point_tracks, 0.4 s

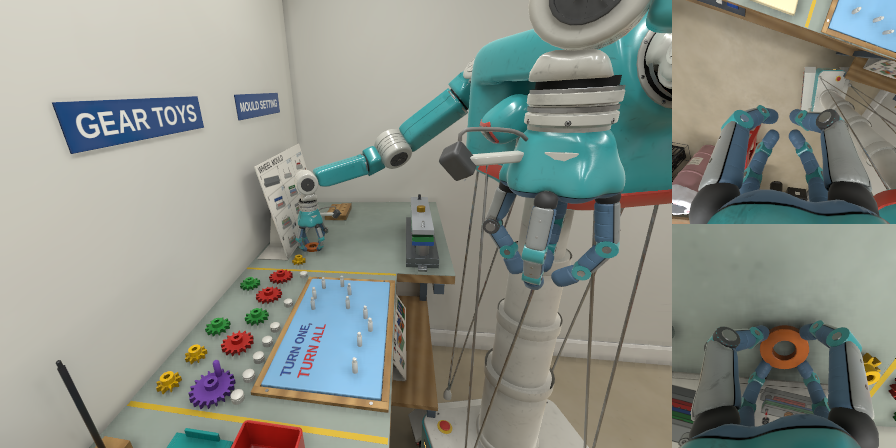R -77 68 1080, 7 92 38, -76 30 -58, 48, tips 0 -30 123, 31 0 123, 0 31 123, -30 0 123. L 189 41 303, 6 93 37, -76 -20 62, 21, tips 0 18 123, 18 0 123, 0 -17 123, -17 0 123. Base. Camera 477, -7 -92 -37
0: (308.1, 209.7, 1.035)
1: (319.8, 240.2, 1.100)
2: (303.4, 247.1, 1.060)
3: (0.000, -0.030, 0.123)
4: (0.031, 0.000, 0.123)
5: (0.000, 0.031, 0.123)
6: (-0.030, 0.000, 0.123)
10: (564.1, 134.4, 0.258)
11: (513.7, 260.5, 0.316)
12: (564.7, 273.1, 0.290)
13: (0.000, 0.018, 0.123)
14: (0.018, 0.000, 0.123)
15: (0.000, -0.017, 0.123)
16: (-0.017, 0.000, 0.123)
base: (0.000, 0.000, 0.000)

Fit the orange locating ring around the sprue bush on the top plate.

0: (307.8, 209.0, 1.034)
1: (317.8, 240.4, 1.094)
2: (305.1, 245.6, 1.064)
3: (0.000, -0.013, 0.116)
4: (0.007, 0.000, 0.113)
5: (0.000, 0.006, 0.113)
6: (-0.006, 0.000, 0.113)
10: (564.7, 132.1, 0.258)
11: (513.9, 258.8, 0.315)
12: (565.3, 271.4, 0.290)
13: (0.000, 0.018, 0.122)
15: (0.000, -0.017, 0.122)
16: (-0.018, 0.000, 0.123)
base: (0.000, 0.000, 0.001)
